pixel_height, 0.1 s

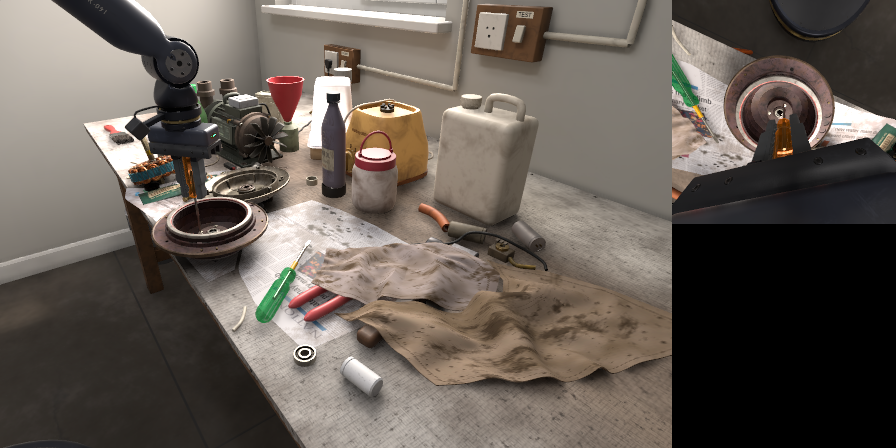R -259 334 714, 0 100 0, -97 0 24, 19. Base. Camera 461, 0 49 87, 100 0 0

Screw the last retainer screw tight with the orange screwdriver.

R192191124500560500481 B500500500
